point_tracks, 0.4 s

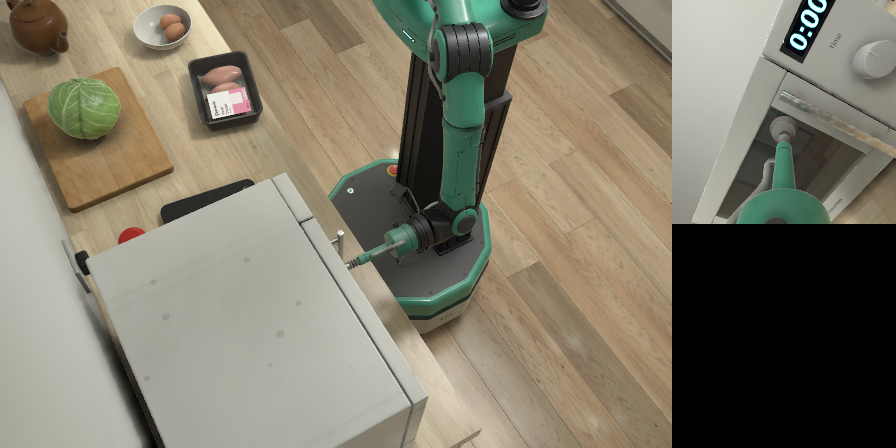R -10 92 1350, -88 41 -26, -26 6 96, 40. Camera 1404, 0 -53 -85
0: (386.1, 246.6, 1.381)
1: (333.6, 274.1, 1.321)
2: (325.1, 273.8, 1.379)

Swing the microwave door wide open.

0: (384.3, 246.7, 1.379)
1: (329.0, 275.0, 1.339)
2: (326.2, 274.9, 1.358)
